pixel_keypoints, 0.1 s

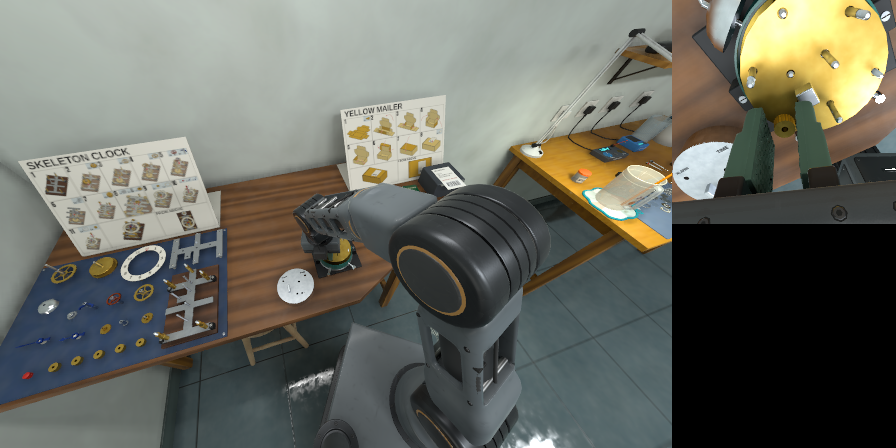R -31 84 654, 9 55 83, 99 -1 -10, 20. Base. Head 17 52. Camera 643, 0 -61 -79

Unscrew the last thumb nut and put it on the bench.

R482509500483537508494547492 B500500500
